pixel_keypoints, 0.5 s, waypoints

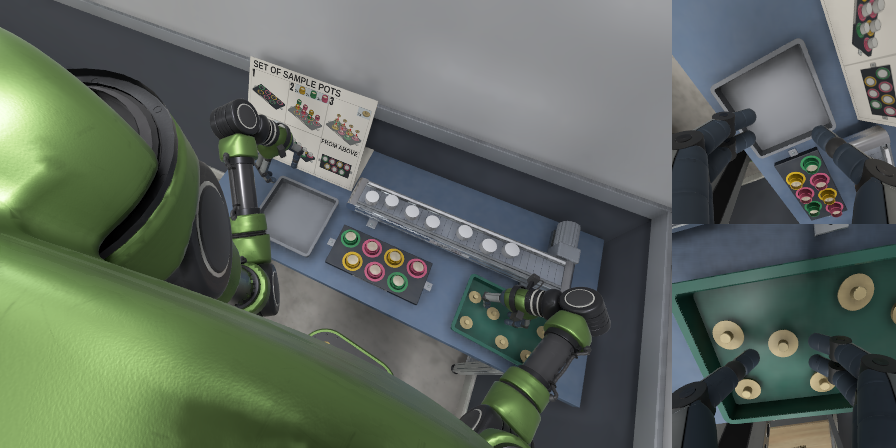R 441 236 864, 0 42 91, 84 49 -23, 46, tips 0 -32 145, 12 31 147, -12 31 147. L -146 -147 870, 0 43 90, 85 -48 23, 53, tips 0 35 145, 12 -34 147, -12 -35 146. Base. Camera 928, 0 -42 -91

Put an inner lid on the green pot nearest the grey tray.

R678618528648624522665638527t500509500i500491500m500491500 L438374500459408501433428499t500500500i500499500m500499500 B500500500
